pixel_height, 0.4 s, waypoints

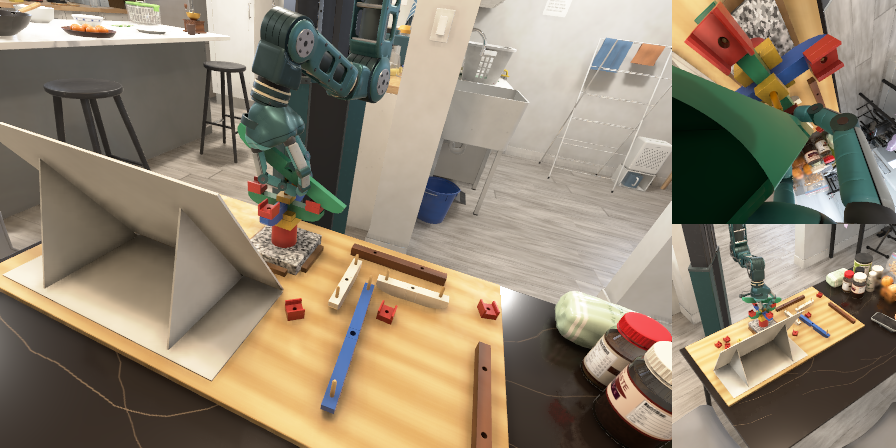R -35 277 538, 41 91 -8, 91 -40 13, 10, tips 0 -8 146, 20 11 152, -8 5 147. Base. Camera 444, 6 54 84, 99 -12 0

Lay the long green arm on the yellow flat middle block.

R297191164500502501490t500500501i481489490m506497497 B500500500
